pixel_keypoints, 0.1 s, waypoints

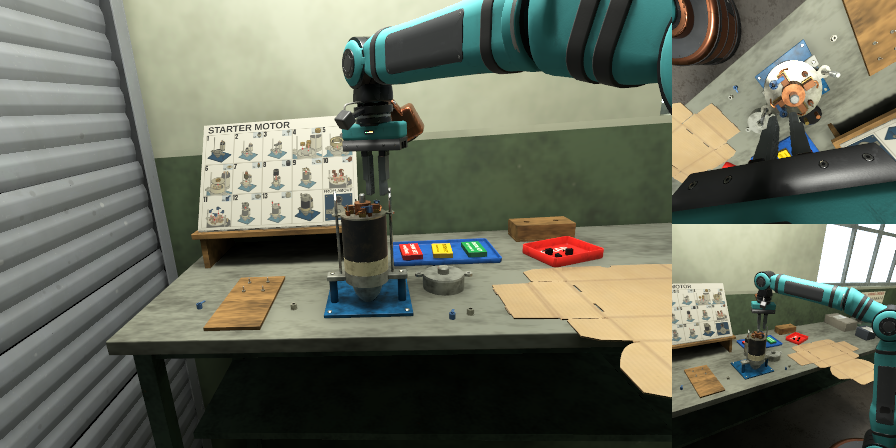R 78 -68 761, 8 96 28, -89 -6 45, 15. Camera 385, -8 -96 -28

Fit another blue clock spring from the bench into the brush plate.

R534328492546426492529426492
